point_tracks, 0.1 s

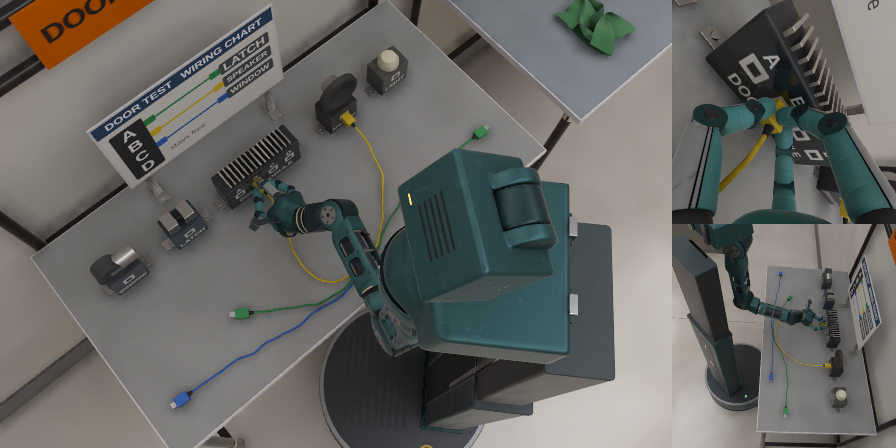R -168 -86 1494, -59 -54 60, 54 -82 -21, 8, tips 0 -18 151, 0 0 148, -16 9 151. Base. Camera 1445, -1 -33 -94
0: (289.7, 213.3, 1.422)
1: (257.8, 190.2, 1.497)
2: (264.1, 180.0, 1.491)
3: (0.000, -0.018, 0.151)
4: (0.000, 0.000, 0.148)
5: (-0.016, 0.009, 0.151)
base: (0.000, 0.000, 0.000)

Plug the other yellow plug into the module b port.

0: (290.1, 214.0, 1.422)
1: (258.7, 190.2, 1.497)
2: (264.2, 181.3, 1.492)
3: (0.000, 0.000, 0.142)
4: (-0.016, -0.010, 0.134)
5: (0.007, -0.004, 0.137)
base: (0.000, 0.000, 0.001)
